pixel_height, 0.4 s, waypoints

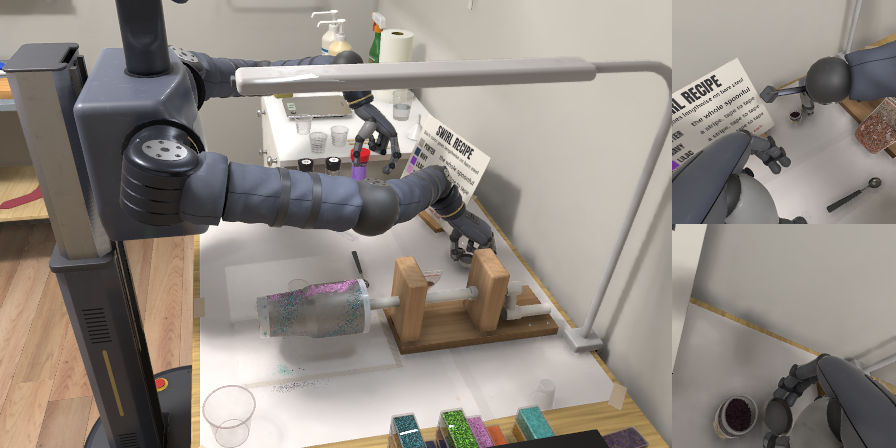R 333 777 1034, 0 100 0, 99 0 -16, 34, tips 15 20 124, 24 68 125, 6 69 125, -10 41 58, -21 40 53. L 103 601 1143, -20 90 -39, -96 -26 -9, 56, tips 15 -11 124, 24 -82 125, 6 -82 125, -10 -40 66, -21 -39 60. Base. Camera 811, 2 56 83, 100 -3 0

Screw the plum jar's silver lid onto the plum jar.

R469255038500500500485t502516497i499492498m500493498r500500499l500501499 L371164210500500500501t500500500i500500500m500499500r500500499l500500500 B501500500
